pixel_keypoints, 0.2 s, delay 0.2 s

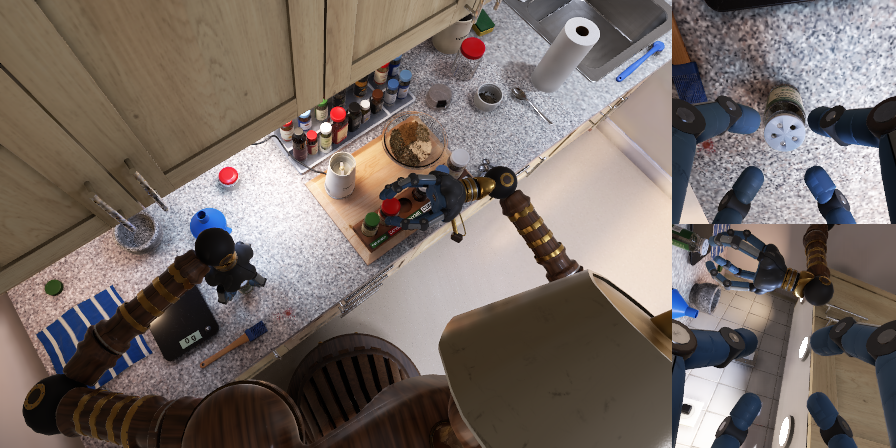R 136 -40 1084, -97 22 -11, -7 -68 -73, 67, tips 0 -43 179, 43 0 179, 0 43 179, -43 0 179. L -264 142 1207, -3 33 94, -95 -31 8, 61, tips 0 40 179, 40 0 179, 0 -40 179, -40 0 179. Base. Camera 1333, 3 -34 -94

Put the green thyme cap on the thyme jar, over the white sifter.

R601458500554493502555452498t500500500i500500500m500500500r500500500 L393561497386569497417585497t500500500i501500500m500498500r498500500 B500500500
